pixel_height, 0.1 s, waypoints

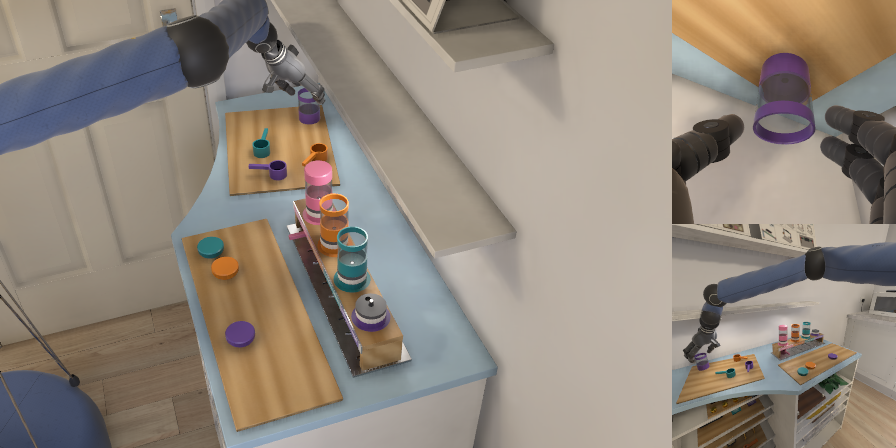R -90 1053 1719, 35 83 43, -75 -2 66, 70, tips 0 -47 177, 15 45 178, -15 45 178. Camera 1152, -1 66 75, 100 1 0

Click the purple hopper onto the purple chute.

R306095083500501500491t500505500i500495500m500495500
